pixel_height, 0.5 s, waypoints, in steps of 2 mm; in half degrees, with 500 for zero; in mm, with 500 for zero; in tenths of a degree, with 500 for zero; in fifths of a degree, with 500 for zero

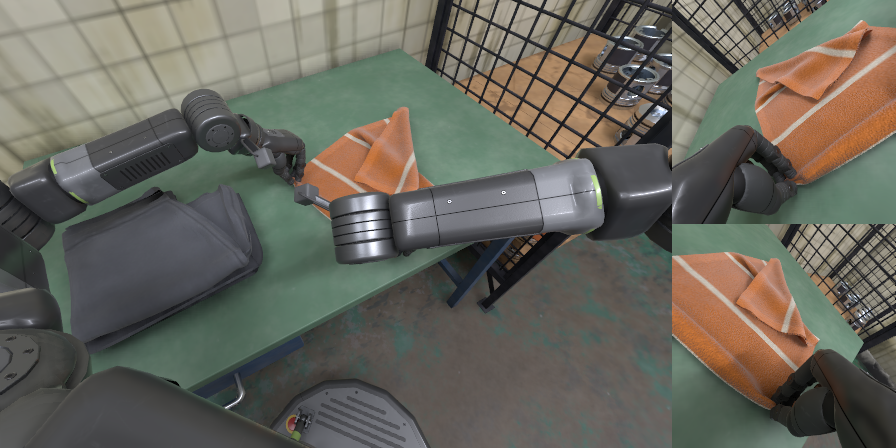R 70 459 275, 1 100 1, 58 -1 81, 0, tips 16 38 125, 22 52 126, 5 52 125, -12 47 121, -28 49 109. L -110 459 450, 2 100 2, -72 3 -70, 0, tips 16 -38 124, 22 -53 126, 5 -54 126, -13 -47 122, -28 -49 109. Base. Head 20 49. Camera 1296, -3 82 58, 100 4 0

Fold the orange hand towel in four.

R384242422499500500501t504541477i497475488m500491495r500500500l501499500 L291174422499500500499t505462479i496522489m500513494r500499500l500500500 B500500500 E499499
